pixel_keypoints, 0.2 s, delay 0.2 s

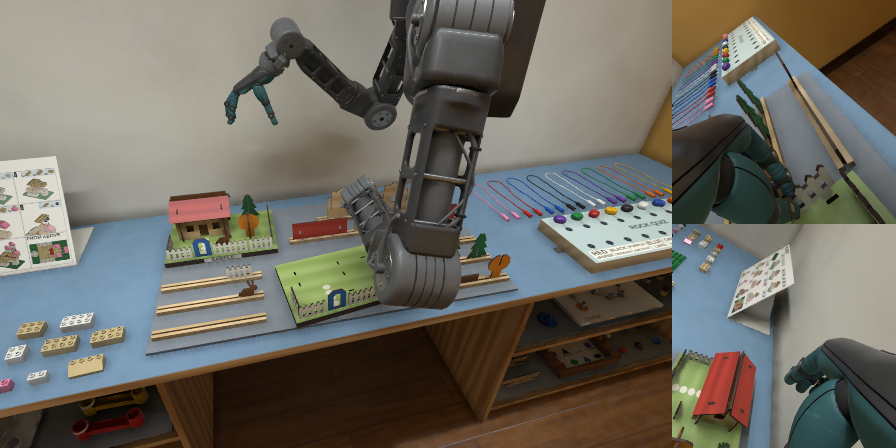R -220 -274 1014, 0 82 57, -100 -5 7, 96, tips 15 -12 123, 21 106 124, 4 106 125, -13 107 122. L 160 91 978, -1 84 55, -96 15 -24, 0, tips 16 -41 124, 21 -56 125, 3 -53 123, -10 -40 67. Base. Camera 705, 0 -82 -57

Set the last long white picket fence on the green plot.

R410273500 L565492504557552501565551500t500487495i500507498m501506497r500500500 B500500500
